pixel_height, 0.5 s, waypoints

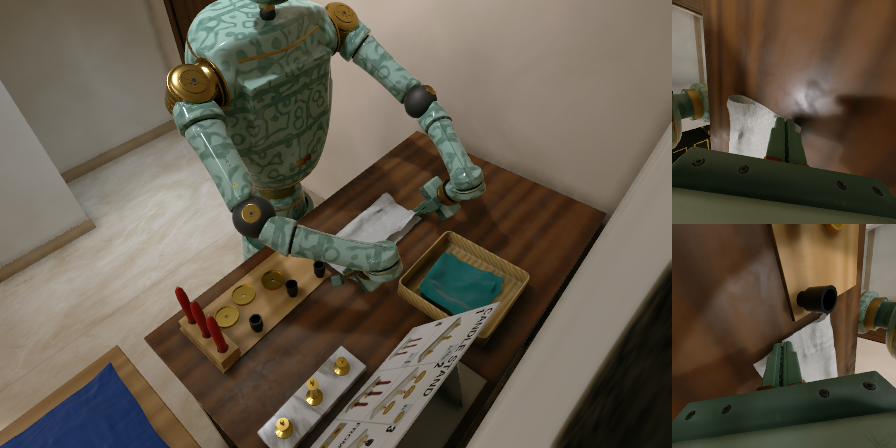R 13 873 668, -33 81 48, -58 -58 57, 2. L 226 871 892, -44 82 37, 59 57 -56, 2. Base. Camera 897, -2 72 69, 100 2 0

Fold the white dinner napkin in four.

R348272024499499499503 L419209026500499500501 B500500500
